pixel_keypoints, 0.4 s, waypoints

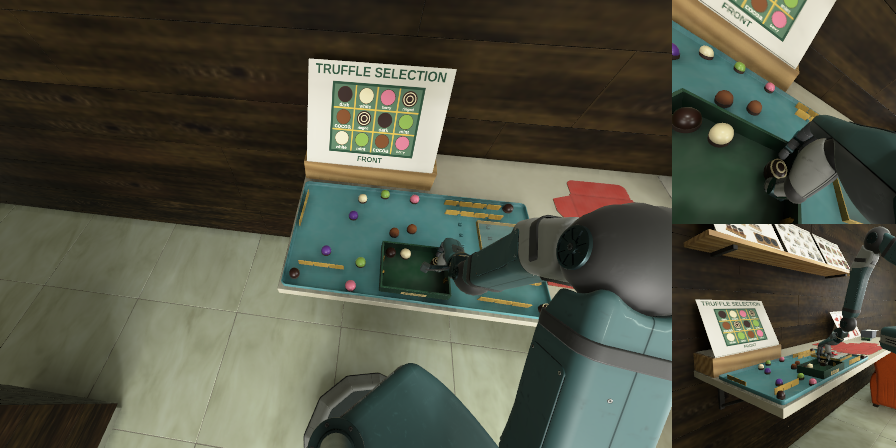R 299 108 832, -9 45 89, 38 -81 45, 20, tips 15 22 124, 16 71 126, 6 43 72. Base. Head 55 58. Camera 797, 0 -53 -85

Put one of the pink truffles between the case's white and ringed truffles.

R612550479598560504600545487t500500500i500500500m500500502 B500500500 E499500
